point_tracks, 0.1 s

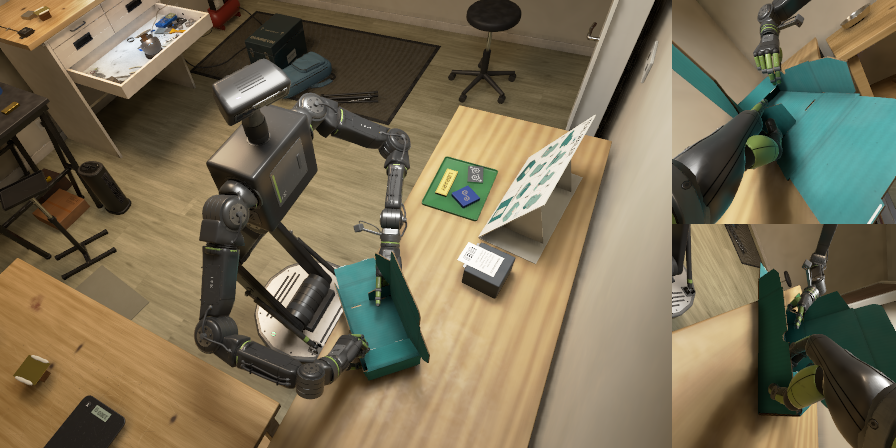R 69 364 1266, 61 44 66, 21 -89 41, 27, tips 20 27 124, 22 71 126, 6 66 125, -10 41 62, -21 39 56. L 147 205 1444, 4 84 53, 17 -53 83, 0, tips 25 -85 81, 21 -149 90, 6 -40 64, -10 -38 58, -22 -38 54. Base. Camera 2138, -11 -60 -79
0: (333.3, 344.0, 1.187)
1: (358.4, 364.6, 1.256)
2: (361.6, 347.2, 1.276)
3: (0.020, 0.027, 0.124)
4: (0.022, 0.071, 0.126)
5: (0.006, 0.066, 0.125)
6: (-0.010, 0.041, 0.062)
7: (-0.021, 0.039, 0.056)
10: (382.6, 257.8, 1.379)
11: (382.2, 286.6, 1.452)
12: (381.7, 290.8, 1.435)
13: (0.025, -0.085, 0.081)
14: (0.021, -0.149, 0.090)
15: (0.006, -0.040, 0.064)
16: (-0.010, -0.038, 0.058)
17: (-0.022, -0.038, 0.054)
base: (0.000, 0.000, 0.000)

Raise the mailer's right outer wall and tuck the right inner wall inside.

0: (333.1, 347.9, 1.190)
1: (359.0, 364.0, 1.264)
2: (360.9, 352.7, 1.276)
3: (0.016, 0.038, 0.121)
4: (0.023, 0.061, 0.124)
5: (0.006, 0.062, 0.123)
7: (-0.021, 0.040, 0.057)
10: (383.0, 260.4, 1.388)
11: (382.8, 287.7, 1.464)
12: (382.3, 292.1, 1.448)
13: (0.025, -0.086, 0.080)
14: (0.025, -0.138, 0.102)
